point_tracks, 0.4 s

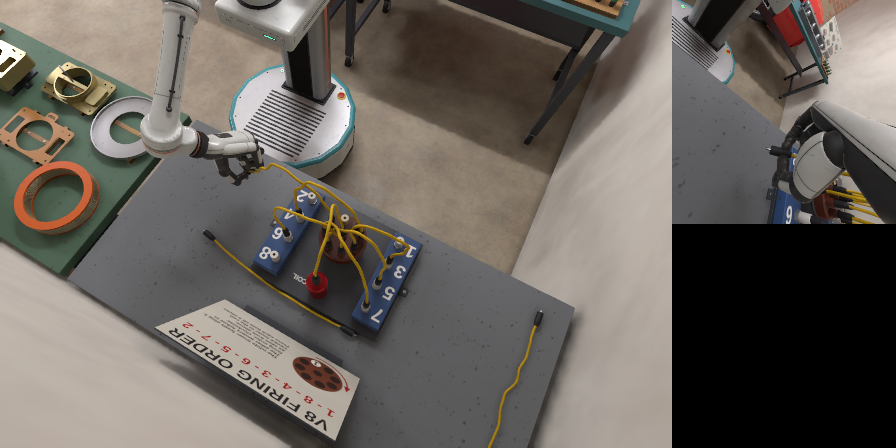R -239 -136 1159, 28 63 73, 70 -66 29, 1, tips 24 50 154, 26 81 155, 9 64 89, -14 60 80, -31 60 72. Base. Camera 1129, -1 -37 -93
0: (231.0, 142.5, 1.071)
1: (248.0, 177.4, 1.155)
2: (253.6, 172.7, 1.162)
3: (0.024, 0.050, 0.154)
4: (0.026, 0.081, 0.155)
5: (0.009, 0.064, 0.089)
6: (-0.014, 0.060, 0.080)
7: (-0.031, 0.060, 0.072)
base: (0.000, 0.000, 0.000)

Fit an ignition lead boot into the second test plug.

0: (261.3, 132.7, 1.043)
1: (278.4, 174.4, 1.101)
2: (284.7, 170.6, 1.106)
3: (0.026, 0.065, 0.148)
4: (0.029, 0.067, 0.149)
5: (0.009, 0.065, 0.089)
6: (-0.014, 0.060, 0.079)
